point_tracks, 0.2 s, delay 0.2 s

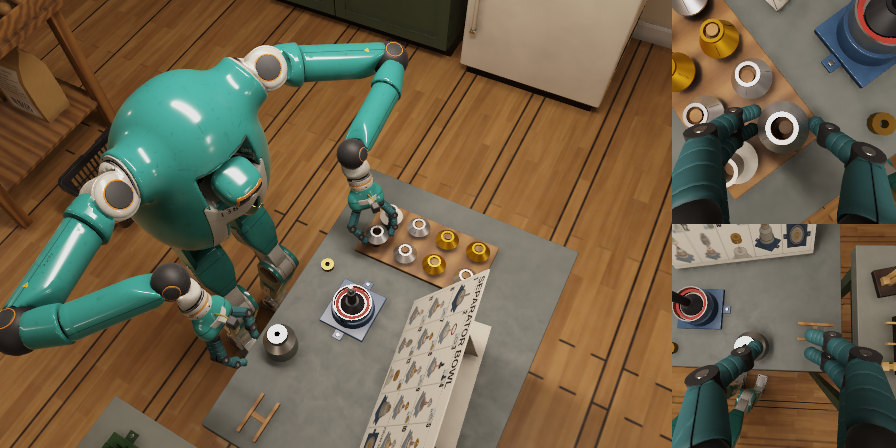R -188 254 1279, 50 63 60, -43 78 -46, 46, tips 0 -32 145, 12 31 146, -12 31 147. L 104 25 1568, 28 81 51, -92 38 -8, 53, tips 0 36 145, 12 -33 147, -12 -36 147. Base. Camera 1397, -7 -54 -84
0: (208.3, 314.3, 1.208)
1: (252.1, 331.8, 1.295)
2: (236.4, 359.3, 1.264)
3: (0.000, -0.032, 0.145)
4: (0.012, 0.031, 0.146)
5: (-0.012, 0.031, 0.147)
10: (363.6, 193.3, 1.506)
11: (362.7, 238.0, 1.565)
12: (389.1, 227.2, 1.571)
13: (0.000, 0.036, 0.145)
14: (0.012, -0.033, 0.147)
15: (-0.012, -0.036, 0.147)
base: (0.000, 0.000, 0.000)

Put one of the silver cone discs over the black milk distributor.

0: (208.2, 314.3, 1.208)
1: (252.1, 331.8, 1.295)
2: (236.3, 359.4, 1.264)
3: (0.000, -0.031, 0.146)
10: (356.3, 192.2, 1.428)
11: (358.5, 238.1, 1.488)
12: (380.6, 229.1, 1.492)
13: (0.000, 0.033, 0.145)
14: (0.012, -0.032, 0.147)
15: (-0.012, -0.031, 0.146)
